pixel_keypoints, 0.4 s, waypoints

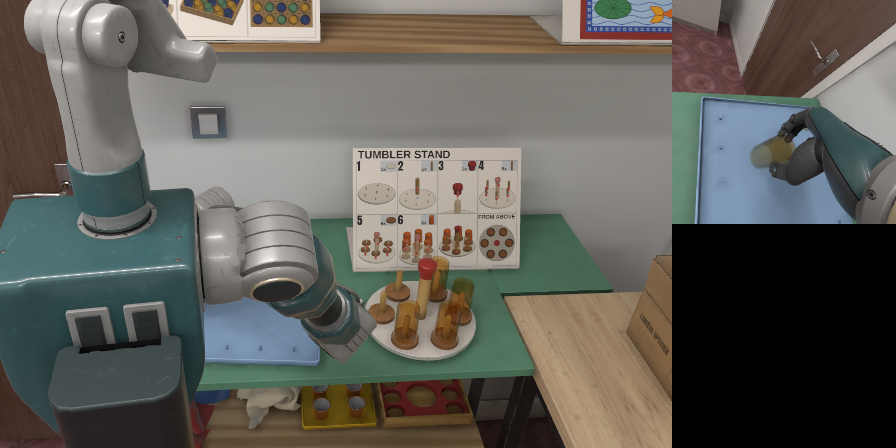R -326 107 1291, -2 83 56, -80 -35 49, 40, tips 15 19 125, 24 73 126, 7 73 126, -10 42 56, -22 41 51. Base. Camera 1867, 4 -83 -56

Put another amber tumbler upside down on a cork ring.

R409483518419562517405549515t501517497i499491498m500492498r500499500l500500500 B500500500
